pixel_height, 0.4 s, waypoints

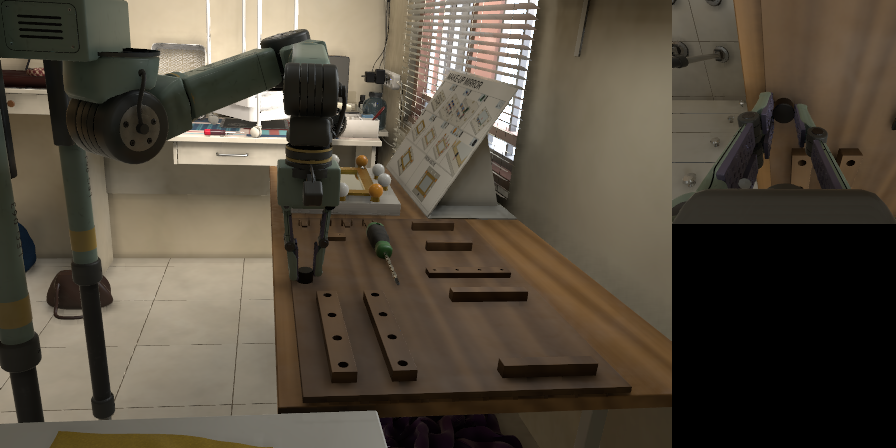R -28 330 763, 0 100 0, 99 0 12, 22. Base. Camera 366, 2 33 94, 100 -5 0

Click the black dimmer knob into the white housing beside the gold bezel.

R305221095500500500478
